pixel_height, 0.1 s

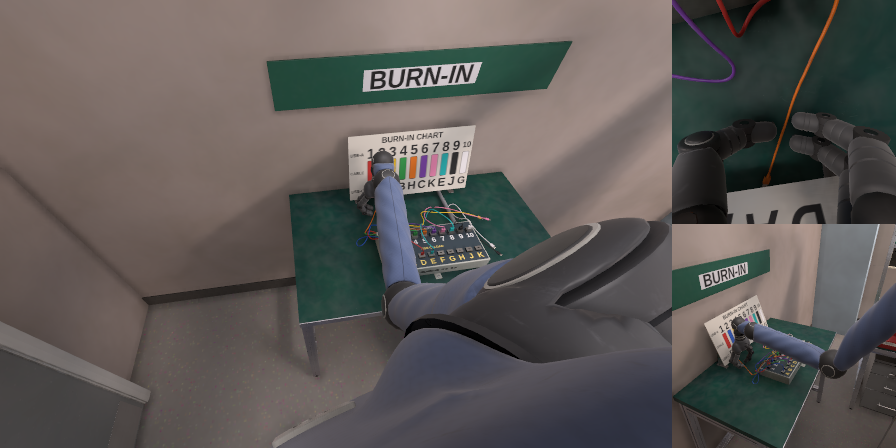R 159 944 843, 0 100 0, -99 0 11, 16, tips 0 -20 159, 15 18 160, -15 18 160. Base. Head -35 50. Camera 954, 0 77 64, 100 0 0

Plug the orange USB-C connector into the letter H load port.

R374212006500500500499i500499500m500500500 B500500500 E501500
